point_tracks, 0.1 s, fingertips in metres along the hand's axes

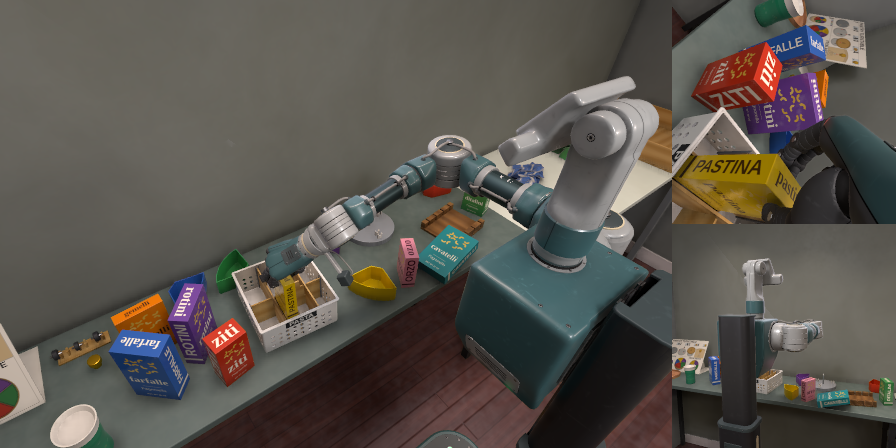R -128 127 967, -21 38 90, -89 31 -34, 24, tips 15 25 124, 24 64 126, 7 64 125, -10 43 56, -22 42 51. Base. Camera 921, -1 -76 -65
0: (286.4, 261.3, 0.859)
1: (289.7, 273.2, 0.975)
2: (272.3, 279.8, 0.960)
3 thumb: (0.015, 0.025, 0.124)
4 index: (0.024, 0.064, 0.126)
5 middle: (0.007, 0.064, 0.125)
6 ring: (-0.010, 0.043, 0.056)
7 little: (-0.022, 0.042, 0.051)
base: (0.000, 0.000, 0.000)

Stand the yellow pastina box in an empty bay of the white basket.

0: (286.6, 262.5, 0.862)
1: (286.9, 275.3, 0.975)
2: (275.4, 279.7, 0.965)
3 thumb: (0.017, 0.041, 0.120)
4 index: (0.023, 0.054, 0.123)
5 middle: (0.006, 0.058, 0.122)
7 little: (-0.021, 0.041, 0.052)
